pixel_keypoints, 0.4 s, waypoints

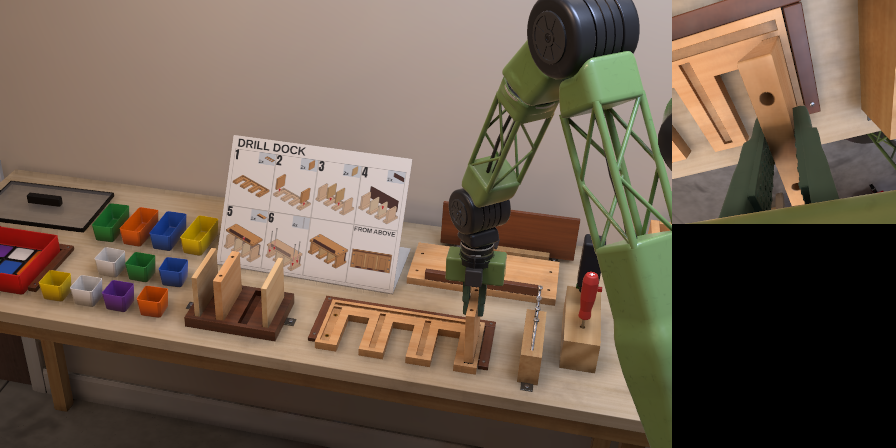R 274 180 1861, 2 87 48, 97 10 -23, 17. Base. Camera 1224, 1 -85 -53

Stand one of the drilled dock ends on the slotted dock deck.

R641564497631636499642639501 B500500500
